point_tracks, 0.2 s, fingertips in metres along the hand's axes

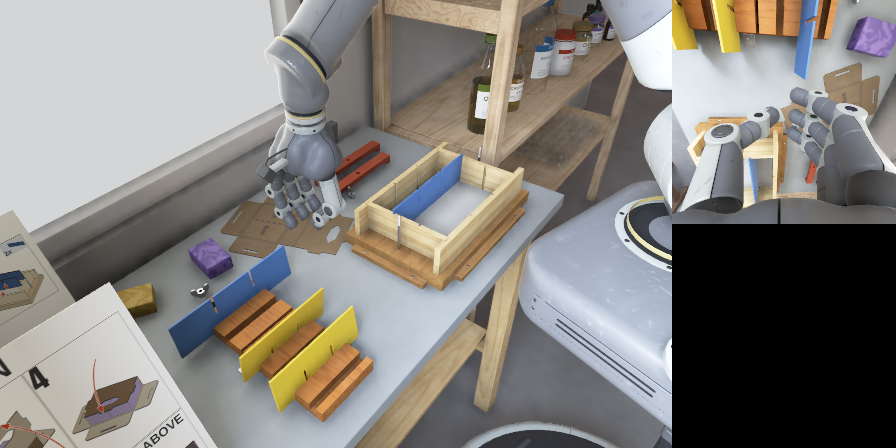R -44 -19 878, 0 74 67, -75 -44 49, 11, tips 0 -18 176, 30 16 178, 0 16 178, -30 16 178. Camera 675, -6 -78 -62
0: (306.6, 154.1, 0.797)
1: (316.2, 216.1, 0.870)
2: (302.8, 208.2, 0.886)
3 thumb: (0.000, -0.018, 0.176)
4 index: (0.030, 0.016, 0.178)
5 middle: (0.000, 0.016, 0.178)
6 ring: (-0.030, 0.016, 0.178)

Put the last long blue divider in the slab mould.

0: (276.9, 166.1, 0.775)
1: (289.0, 228.8, 0.848)
2: (275.7, 220.4, 0.864)
3 thumb: (0.000, -0.019, 0.175)
